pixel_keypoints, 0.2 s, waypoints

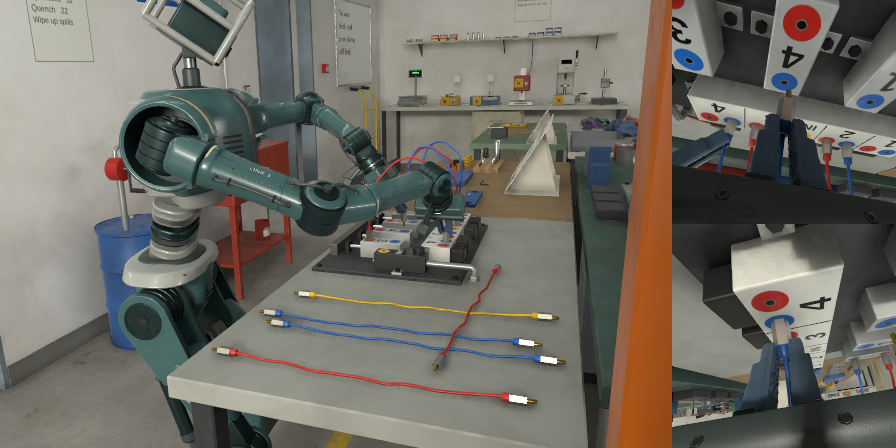R 268 9 1406, 29 51 81, -93 -5 36, 11. L 171 -44 1514, 56 83 2, 35 -26 90, 10. Base. Camera 469, -3 -97 -26

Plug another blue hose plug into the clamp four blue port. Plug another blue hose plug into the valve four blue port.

R602461501612505501603504498 L539417501565473497563475503 B500500500
